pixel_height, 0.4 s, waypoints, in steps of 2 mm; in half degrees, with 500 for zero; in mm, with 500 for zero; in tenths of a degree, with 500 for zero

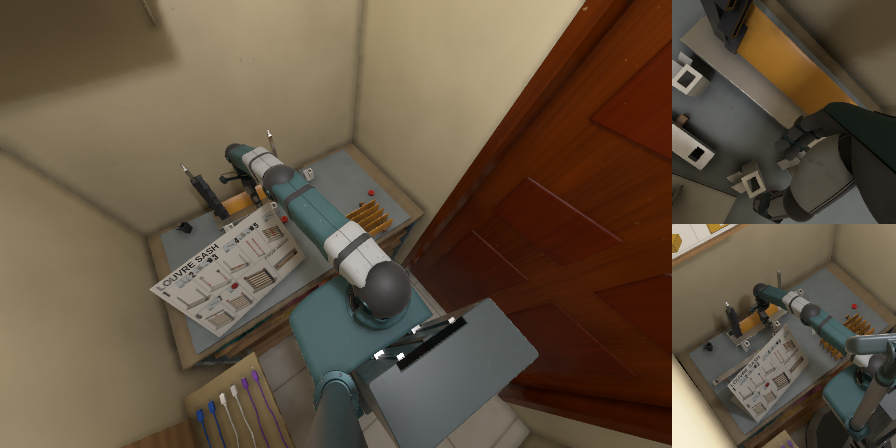R -333 791 569, 37 73 -58, -37 69 63, 51, tips 15 14 124, 24 80 125, 7 80 125. Base. Camera 1695, 0 86 51, 100 0 0

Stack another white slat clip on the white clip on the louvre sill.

R261205453500570487499t500500500m500501500 B500500500
